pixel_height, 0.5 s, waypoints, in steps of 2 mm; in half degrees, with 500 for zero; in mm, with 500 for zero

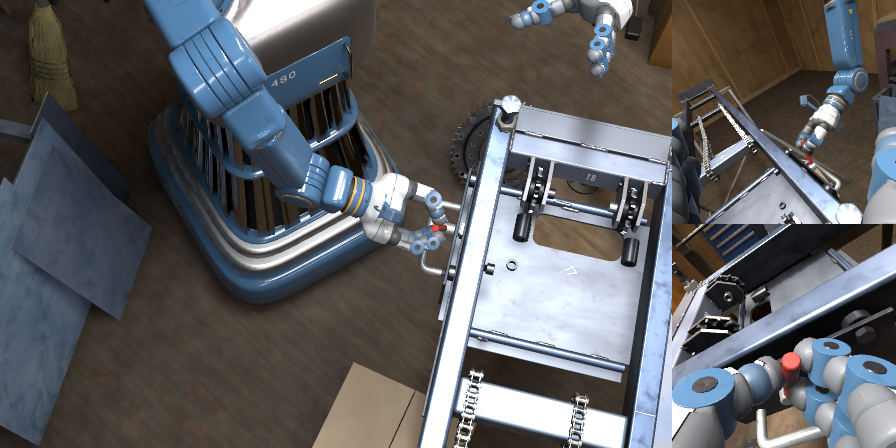R 138 1506 660, 92 36 -18, -36 53 -77, 3, tips 0 -11 113, 15 15 117, -17 15 117. L 310 1287 853, -70 8 -71, -66 32 68, 115, tips 0 72 116, 15 -71 117, -15 -71 117. Camera 2314, -1 92 40, 100 1 0

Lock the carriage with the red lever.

R437205408464487510497t500499501i501490495m503492495 L560036514500500500500
